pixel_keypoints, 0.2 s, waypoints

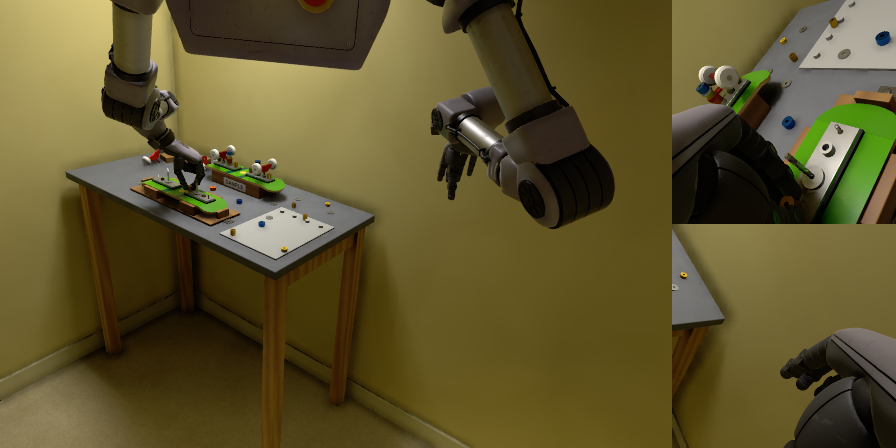R 255 -88 1041, -8 90 43, 9 -42 90, 96, tips 15 -12 123, 26 105 124, 5 106 125, -16 106 122, -40 102 103. L -429 -113 1335, -9 90 43, -90 11 -42, 5, tips 15 -37 124, 21 -57 125, 5 -57 125, -11 -40 60, -27 -37 55. Base. Camera 1348, 8 -90 -43

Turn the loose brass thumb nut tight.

R621364500 L352381501351440503357440498t501480492i499511496m500508496r500499497l500500498 B500500500
